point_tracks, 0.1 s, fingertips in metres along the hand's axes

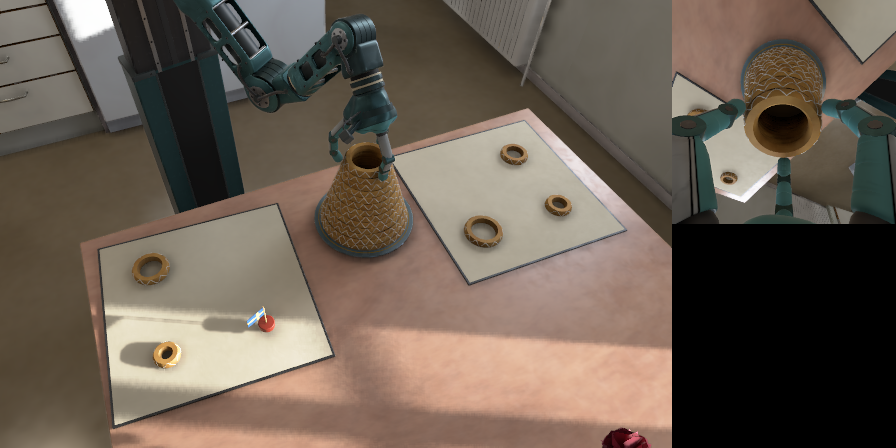R 63 -138 1074, 0 63 78, -49 -68 55, 100, tips 0 -59 152, 50 29 153, -50 29 153. Base. Camera 948, 0 -63 -78
0: (369.5, 107.6, 0.981)
1: (382.2, 173.4, 1.042)
2: (351.4, 137.5, 1.107)
3 thumb: (0.000, -0.059, 0.152)
4 index: (0.050, 0.029, 0.153)
5 middle: (-0.050, 0.029, 0.153)
base: (0.000, 0.000, 0.000)

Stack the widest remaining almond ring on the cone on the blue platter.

0: (369.6, 106.4, 0.979)
1: (382.4, 172.4, 1.039)
2: (351.4, 136.4, 1.105)
3 thumb: (0.000, -0.058, 0.152)
5 middle: (-0.051, 0.029, 0.153)
